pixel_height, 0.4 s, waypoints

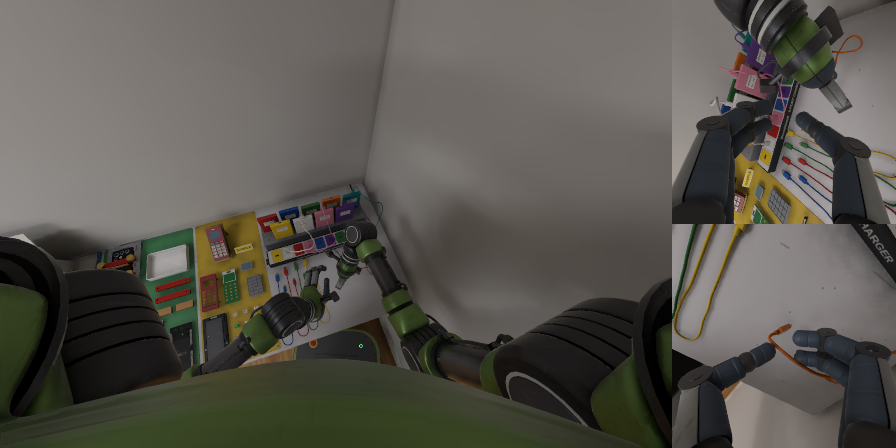R 39 884 258, 0 100 0, 49 0 87, 17, tips 0 -17 129, 12 17 131, -12 17 131. L -39 751 217, 22 55 80, 40 70 -59, 25, tips 0 22 145, 12 -21 147, -12 -20 146. Base. Head 3 62. Camera 953, 0 88 47, 100 0 0

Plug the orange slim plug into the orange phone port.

R342270071500563500492t500504498i500497499m500496499 L322275201500500500501t500500500i500500500m500499500 E500500
